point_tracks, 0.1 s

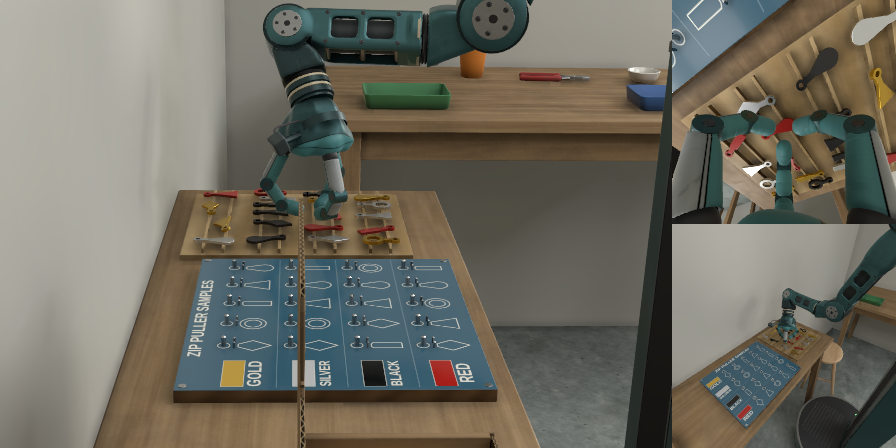R -31 -11 1455, -3 94 33, -52 -30 80, 23, tips 0 -20 136, 17 10 137, -17 10 137. Base. Camera 1302, 2 -95 -33
0: (313.9, 127.5, 1.416)
1: (320.1, 219.6, 1.438)
2: (304.0, 210.3, 1.472)
3: (0.000, -0.020, 0.136)
4: (0.017, 0.010, 0.137)
5: (-0.017, 0.010, 0.137)
base: (0.000, 0.000, 0.000)

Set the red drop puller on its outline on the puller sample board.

0: (312.4, 126.9, 1.423)
1: (319.3, 218.6, 1.445)
2: (303.3, 209.5, 1.479)
3: (0.000, -0.020, 0.137)
